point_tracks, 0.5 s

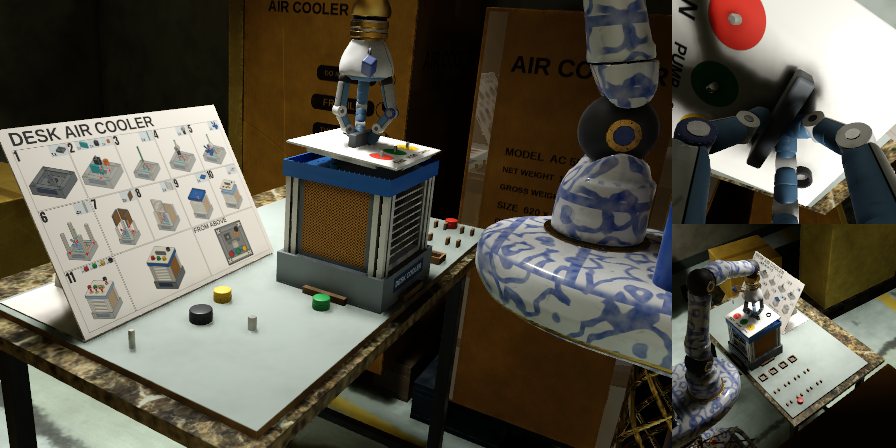R 41 -148 980, -7 94 32, -86 -22 46, 7, tips 0 -20 146, 7 5 143, -4 5 145. Base. Camera 437, 6 -95 -32
0: (366.0, 57.7, 0.941)
1: (367.4, 134.2, 0.974)
2: (352.8, 131.7, 0.987)
3: (0.000, -0.020, 0.146)
4: (0.007, 0.005, 0.143)
5: (-0.004, 0.005, 0.145)
base: (0.000, 0.000, 0.000)

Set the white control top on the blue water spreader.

0: (361.1, 56.8, 0.947)
1: (364.0, 132.7, 0.978)
2: (353.5, 131.5, 0.988)
3: (0.000, -0.004, 0.139)
4: (-0.004, -0.003, 0.135)
5: (0.008, -0.008, 0.135)
